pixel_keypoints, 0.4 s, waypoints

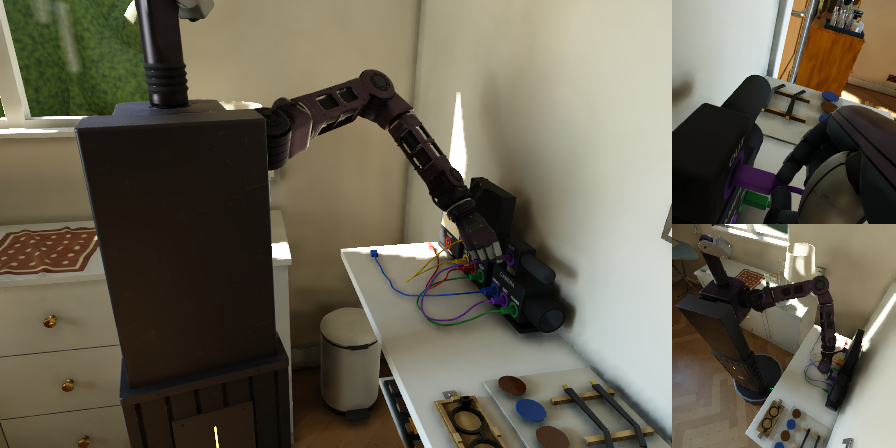R 343 80 978, 47 82 33, 8 33 -94, 0, tips 13 30 91, 16 45 92, 5 38 53, -8 36 48, -19 34 43. Base. Camera 592, 1 -92 -39

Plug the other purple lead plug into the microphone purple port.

R642486501659551503664556503t502506497i501494497m500500500r499499501l500500500 B500500500
